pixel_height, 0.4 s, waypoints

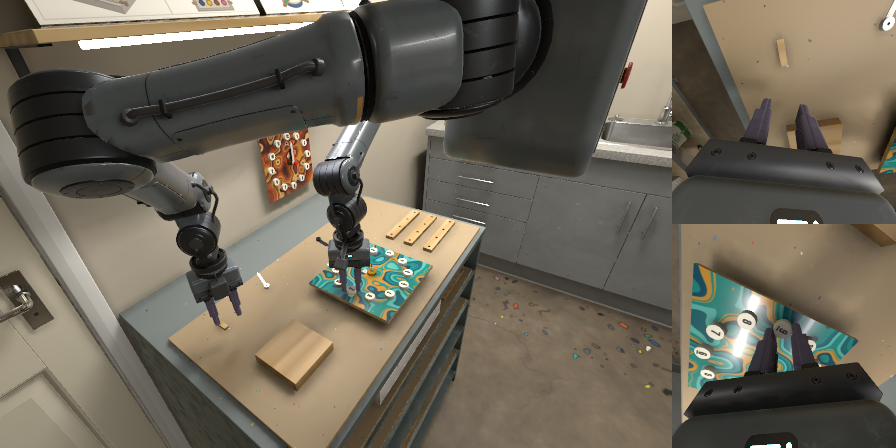R -1 562 629, 0 100 0, -100 0 3, 23. L -277 530 522, 0 100 0, 85 0 52, 36. Base. Camera 633, -4 52 85, 100 7 0

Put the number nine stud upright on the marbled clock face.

R350286062500485500477 L225312103 B500500500
